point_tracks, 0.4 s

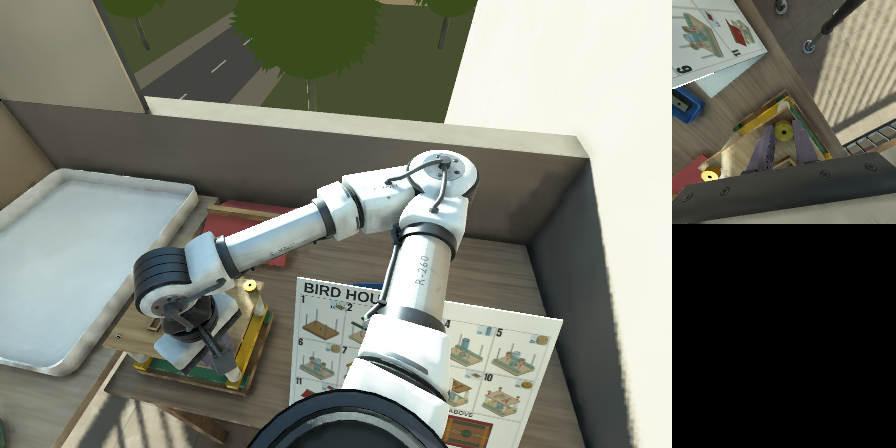R -199 221 529, 0 68 73, -54 62 -58, 25. Base. Camera 712, 0 -68 -73
0: (195.0, 320.6, 0.442)
1: (227.6, 341.6, 0.542)
2: (207.8, 363.9, 0.516)
base: (0.000, 0.000, 0.000)

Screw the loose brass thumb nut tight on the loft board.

0: (194.9, 320.0, 0.442)
1: (228.7, 351.4, 0.530)
2: (207.5, 352.2, 0.530)
